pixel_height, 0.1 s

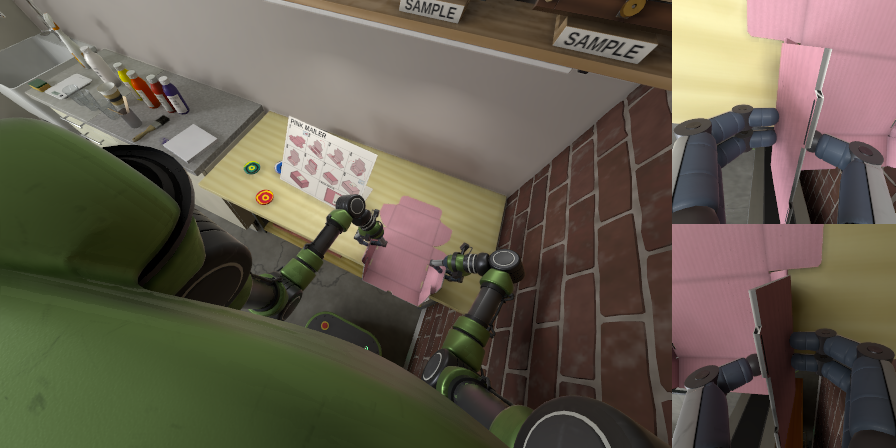R 382 835 236, -13 99 6, 90 14 -42, 2, tips 0 -6 127, 12 13 130, -12 13 130. L 135 837 350, 12 99 -6, 90 -13 -42, 2, tips 0 6 127, 12 -13 129, -12 -13 130. Base. Camera 916, 0 89 46, 100 0 0

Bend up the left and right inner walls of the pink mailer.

R443274074500500500501t500499499i500500500m500500500 L366242073500500500501t500500499i500500500m500499500 B500500500
